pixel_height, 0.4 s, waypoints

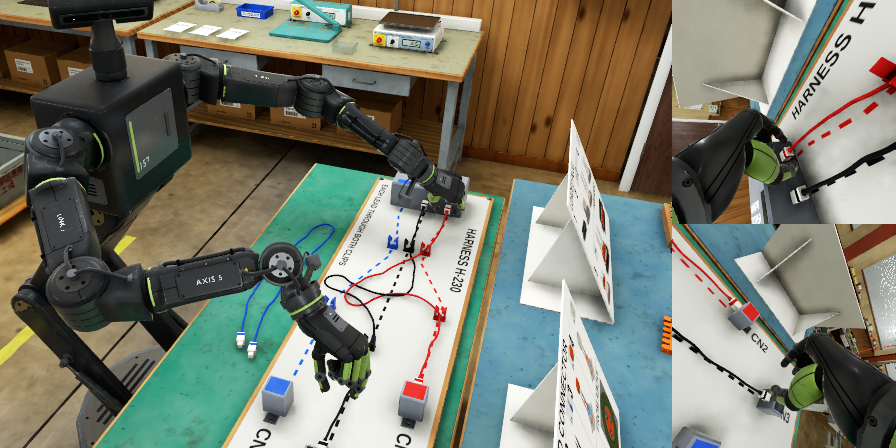R 20 755 654, -6 94 -32, 95 -4 -30, 19, tips 16 23 124, 15 71 125, 6 43 74, -10 41 66, -21 39 60. L 296 833 1304, 15 86 49, -96 0 29, 19, tips 15 -23 124, 15 -71 125, 6 -45 70, -10 -41 63, -22 -40 58. Base. Camera 884, 1 56 83, 100 -2 0

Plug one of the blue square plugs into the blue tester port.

R339387129500500500501t500499500i500500500m500500500r500500500l500500500 L446207057500500500499t500500500i500500500m500500503r500500502l501500501 B500500500
